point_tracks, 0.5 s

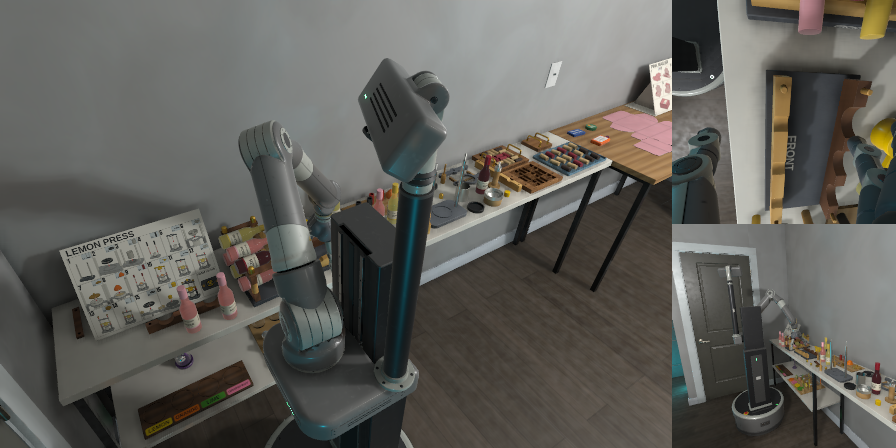R -49 97 1531, -5 69 72, -51 -64 58, 152, tips 0 -88 178, 30 120 161, 0 88 179, -30 121 160. Base. Camera 1906, -1 -79 -62
0: (322.2, 227.1, 1.444)
1: (333.5, 266.9, 1.481)
2: (309.9, 234.3, 1.581)
3: (0.000, -0.088, 0.178)
4: (0.030, 0.120, 0.161)
5: (0.000, 0.088, 0.179)
6: (-0.030, 0.121, 0.160)
base: (0.000, 0.000, 0.000)

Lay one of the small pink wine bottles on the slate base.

0: (321.5, 221.3, 1.427)
1: (331.6, 259.9, 1.469)
2: (310.3, 230.7, 1.558)
3: (0.000, -0.080, 0.176)
4: (0.030, 0.124, 0.157)
5: (0.000, 0.077, 0.178)
6: (-0.030, 0.125, 0.157)
